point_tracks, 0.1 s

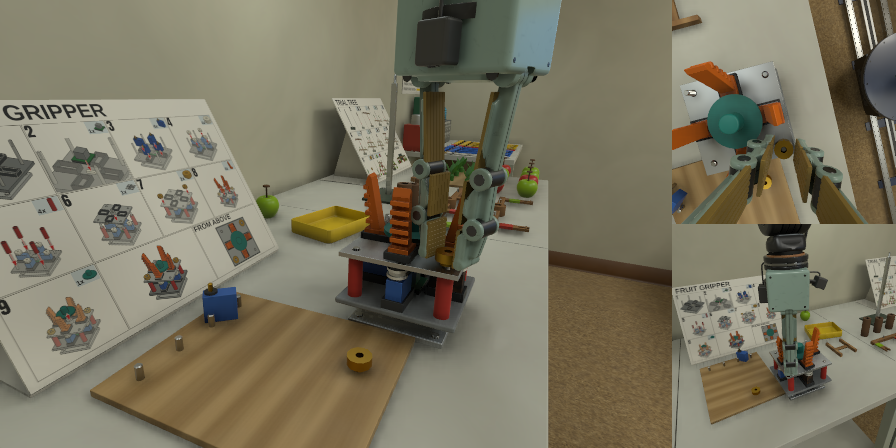R 121 16 423, -1 95 31, 65 24 -72, 30. Base. Camera 278, 2 -95 -31
0: (461.4, 122.2, 0.386)
1: (429.6, 232.0, 0.441)
2: (470.0, 244.7, 0.405)
base: (0.000, 0.000, 0.000)

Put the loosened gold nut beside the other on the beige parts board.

0: (462.0, 121.7, 0.386)
1: (441.3, 235.1, 0.431)
2: (457.8, 240.0, 0.417)
